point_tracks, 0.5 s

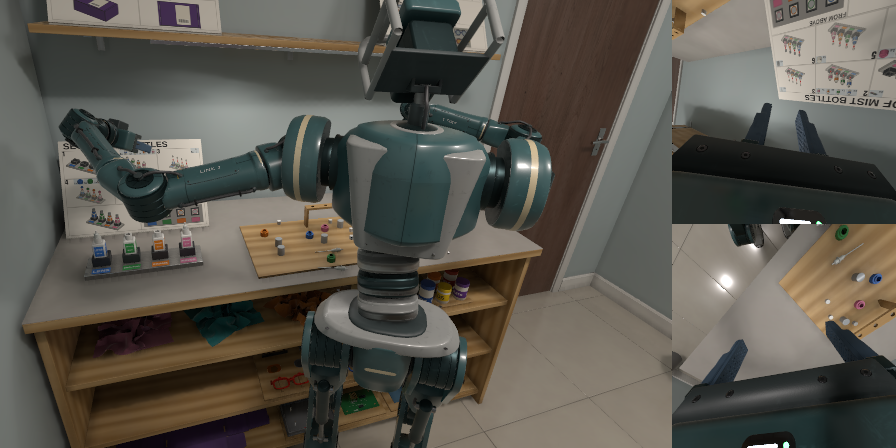R 197 -139 1228, -8 89 44, -98 -14 11, 110. L -538 -211 1118, 18 4 98, -95 -24 19, 35. Base. Camera 663, 8 -89 -44
0: (406.5, 137.7, 1.175)
1: (422.1, 179.7, 1.221)
2: (378.8, 174.2, 1.236)
10: (106.9, 134.9, 1.001)
11: (130.3, 143.9, 1.124)
12: (147.6, 147.9, 1.113)
base: (0.000, 0.000, 0.000)

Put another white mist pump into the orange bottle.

0: (406.5, 137.6, 1.175)
1: (422.1, 179.6, 1.221)
2: (378.8, 174.1, 1.236)
10: (189.3, 124.4, 1.150)
11: (203.6, 153.8, 1.255)
12: (215.0, 158.1, 1.226)
